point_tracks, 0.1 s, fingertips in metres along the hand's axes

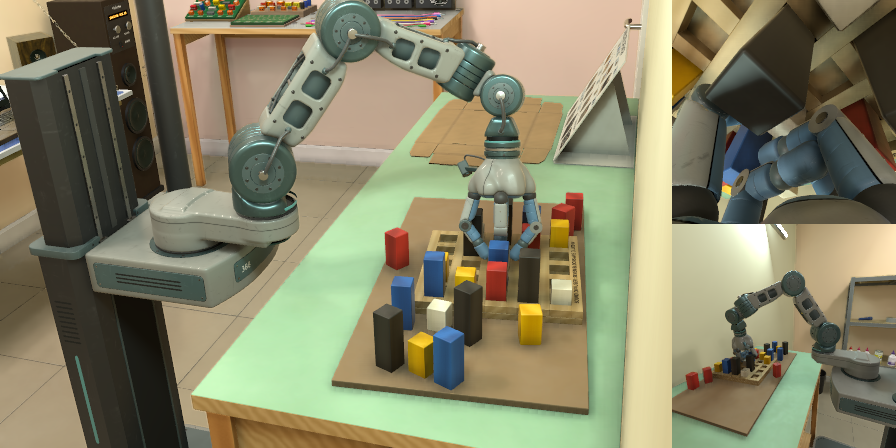R 282 45 1331, 2 99 16, 97 2 -24, 29, tips 0 -25 157, -16 0 128, 0 23 158, 22 0 96. Base. Camera 1536, -7 -90 -42
0: (500.8, 179.4, 1.312)
1: (485.2, 248.9, 1.337)
2: (514.7, 249.6, 1.325)
3 thumb: (0.000, -0.025, 0.157)
4 index: (-0.016, 0.000, 0.128)
5 middle: (0.000, 0.023, 0.158)
6 ring: (0.022, 0.000, 0.096)
base: (0.000, 0.000, 0.000)

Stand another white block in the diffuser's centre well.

0: (500.8, 179.3, 1.312)
1: (481.5, 248.8, 1.338)
2: (518.5, 249.7, 1.323)
3 thumb: (0.000, -0.031, 0.156)
4 index: (-0.019, 0.000, 0.125)
5 middle: (0.000, 0.030, 0.157)
6 ring: (0.023, 0.000, 0.099)
